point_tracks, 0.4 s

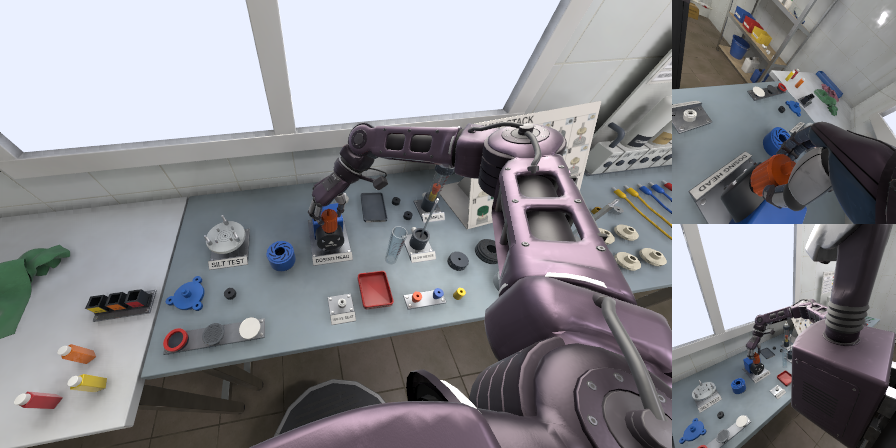R -17 -19 622, 1 62 79, -91 33 -24, 34, tips 14 16 105, 20 62 105, 5 62 105, -8 35 47, -18 35 42. Base. Head -18 52. Camera 616, 0 -61 -79
0: (326.4, 179.0, 0.527)
1: (338.1, 212.0, 0.628)
2: (318.2, 219.0, 0.615)
3: (0.014, 0.016, 0.105)
4: (0.020, 0.062, 0.105)
5: (0.005, 0.062, 0.105)
6: (-0.008, 0.035, 0.047)
7: (-0.018, 0.035, 0.042)
base: (0.000, 0.000, 0.000)
head: (-0.313, 0.907)

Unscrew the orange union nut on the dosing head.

0: (326.4, 178.0, 0.524)
1: (332.0, 209.6, 0.629)
2: (323.6, 219.8, 0.609)
3: (0.013, 0.032, 0.101)
4: (0.019, 0.053, 0.103)
5: (0.005, 0.052, 0.102)
head: (-0.312, 0.906)
